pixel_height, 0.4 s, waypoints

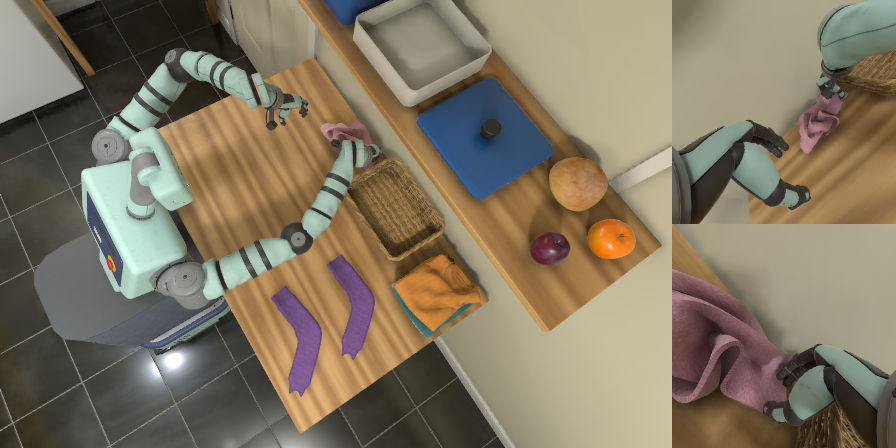R 197 1202 615, 0 100 0, 80 0 60, 30, tips 12 18 104, 18 61 105, 3 61 105. L -45 1044 666, 1 100 -1, -85 0 -53, 51, tips 12 -8 104, 18 -71 106, 3 -71 105. Base. Camera 1221, 7 95 31, 100 -8 0

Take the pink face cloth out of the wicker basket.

R366161014500500500501t500500500i500500500m500500500 L292117177500500500501t500500500i500500500m500500500 B500500500
